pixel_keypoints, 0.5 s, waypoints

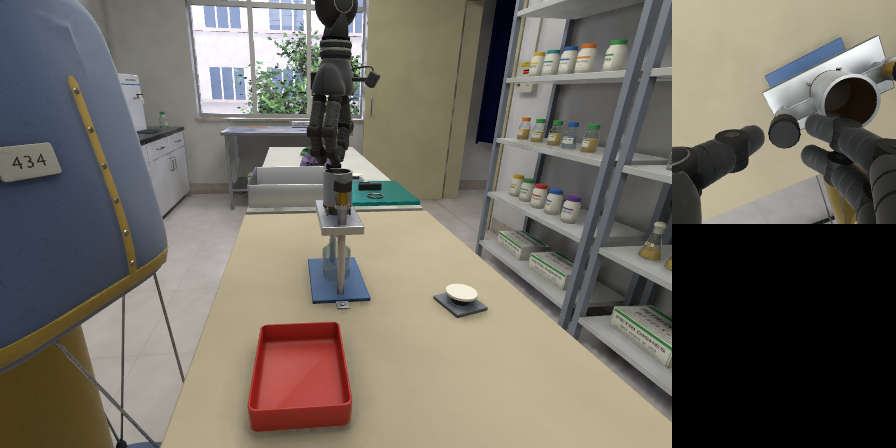R -4 -144 730, -2 94 35, -39 31 -87, 34, tips 0 -29 177, 15 28 178, -15 27 178. Base. Camera 368, 2 -94 -34

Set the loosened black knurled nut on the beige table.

R498300500511393475483395525t500500500i500500500m500500500 B500500500
